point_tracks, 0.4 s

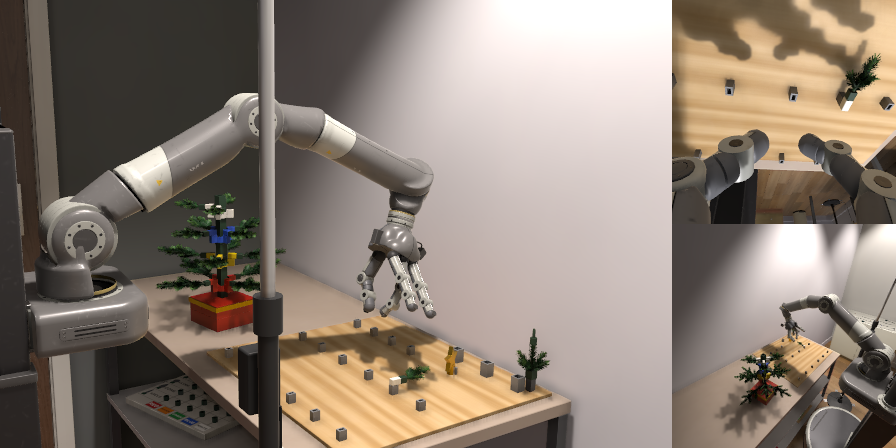R 91 173 1677, -27 96 -12, 65 9 -76, 26, tips 0 -26 175, 30 123 159, 0 23 178, -30 125 157. Base. Camera 1436, 1 -98 -21
0: (391.6, 249.8, 1.691)
1: (370.0, 301.8, 1.694)
2: (384.6, 305.3, 1.660)
3: (0.000, -0.026, 0.175)
4: (0.030, 0.123, 0.159)
5: (0.000, 0.023, 0.178)
6: (-0.030, 0.125, 0.157)
base: (0.000, 0.000, 0.000)

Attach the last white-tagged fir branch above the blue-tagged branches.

0: (414.0, 279.5, 1.625)
1: (389.3, 332.6, 1.628)
2: (404.0, 337.3, 1.592)
4: (0.030, 0.125, 0.156)
